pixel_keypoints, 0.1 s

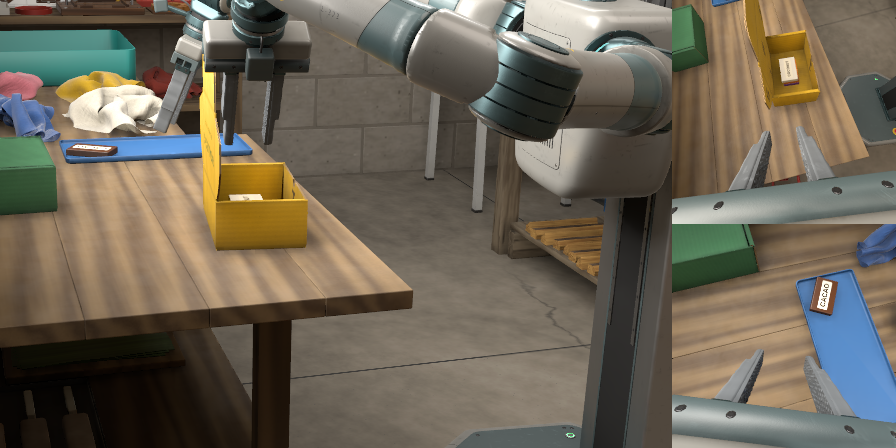R -309 -189 2044, -40 87 30, 8 -30 95, 64. L -116 -121 1479, -13 69 71, 98 -3 20, 40. Base. Camera 549, 3 -95 -30

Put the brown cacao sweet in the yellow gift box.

R322255518293349519306334518 L419255500 B500500500
